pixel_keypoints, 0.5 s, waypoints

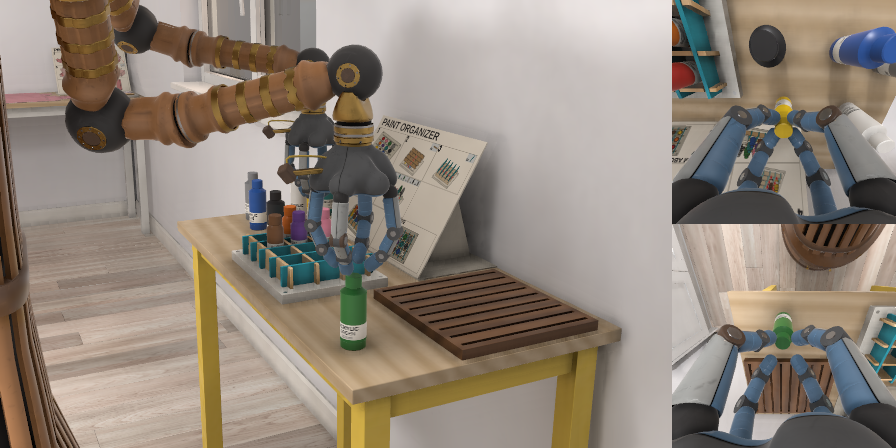R 26 53 1212, 0 96 27, 33 -25 91, 37, tips 0 -29 179, 28 0 179, 0 28 179, -28 0 179. L -52 -80 1817, 0 96 28, -94 -9 32, 21, tips 0 20 179, 21 0 178, 0 -20 178, -20 0 179. Base. Camera 1351, 0 -96 -27

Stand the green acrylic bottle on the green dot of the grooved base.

R516436500509558498521540501t500500500i500500500m500501500r500500500 L460352440454433440465434442t500488493i483500490m500518491r519499489 B500500500
